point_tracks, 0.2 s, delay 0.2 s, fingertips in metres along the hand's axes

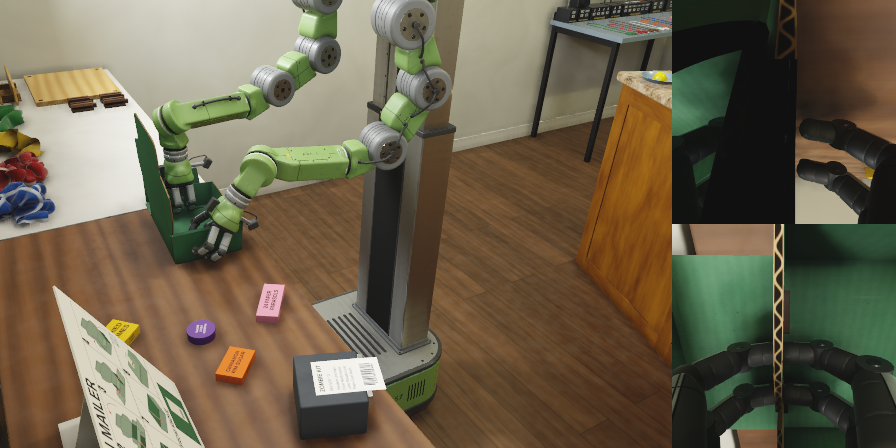R -408 -38 1632, -3 87 50, 48 45 -75, 0, tips 19 -8 130, 18 5 130, -18 5 129, -18 -10 129. L -323 67 1431, -60 79 14, 43 47 -77, 24, tips 18 18 130, 18 -21 130, -18 -19 130, -18 19 130. Base. Camera 800, 3 -87 -50
0: (176.2, 167.4, 1.572)
1: (179.4, 207.1, 1.640)
2: (181.6, 210.4, 1.625)
3 thumb: (0.019, -0.008, 0.130)
4 index: (0.018, 0.005, 0.130)
5 middle: (-0.018, 0.005, 0.129)
6 ring: (-0.018, -0.010, 0.129)
10: (225.7, 210.9, 1.414)
11: (198.2, 256.6, 1.414)
12: (193.3, 247.0, 1.448)
13 thumb: (0.018, 0.018, 0.130)
14 index: (0.018, -0.021, 0.130)
15 middle: (-0.018, -0.019, 0.130)
16 ring: (-0.018, 0.019, 0.130)
base: (0.000, 0.000, 0.000)

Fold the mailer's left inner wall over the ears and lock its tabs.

0: (175.8, 167.8, 1.571)
1: (179.1, 207.6, 1.639)
2: (181.3, 210.9, 1.624)
3 thumb: (0.019, 0.004, 0.121)
4 index: (0.017, -0.015, 0.114)
5 middle: (-0.019, -0.016, 0.112)
6 ring: (-0.019, 0.013, 0.111)
10: (227.8, 215.2, 1.425)
11: (199.1, 260.3, 1.418)
12: (193.4, 250.2, 1.454)
13 thumb: (0.018, 0.023, 0.130)
14 index: (0.018, -0.023, 0.130)
15 middle: (-0.018, -0.023, 0.130)
16 ring: (-0.018, 0.023, 0.130)
